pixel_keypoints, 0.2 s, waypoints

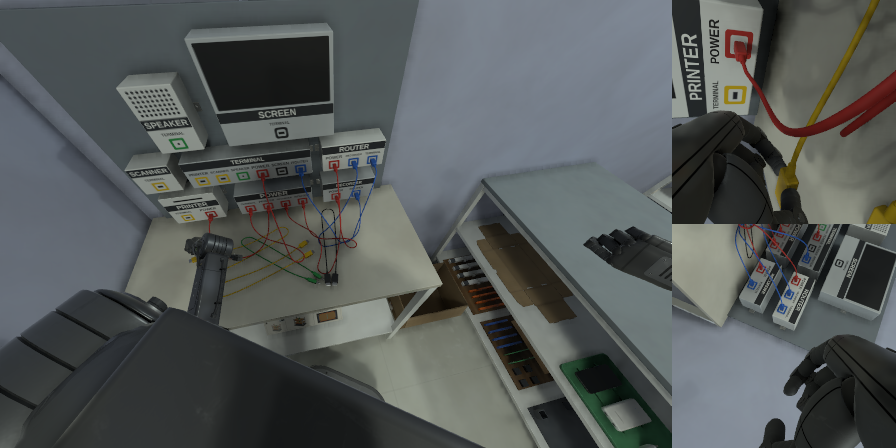R 494 35 404, 39 -39 83, -90 -34 27, 13, tips 15 22 90, 15 57 91, 6 36 62, -8 34 55, -18 33 50. L -447 113 722, -59 68 44, 41 72 -56, 5, tips 15 -27 91, 16 -52 92, 6 -37 52, -8 -34 48, -18 -34 43. Base. Head 21 52. Camera 1533, 0 -61 -79

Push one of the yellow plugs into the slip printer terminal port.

R826588500784533498758522502t500500500m500500500r500500500l500500500 L367511452355546473355539467t502482489i503519488m500500500r499499499l500499499 B500500500
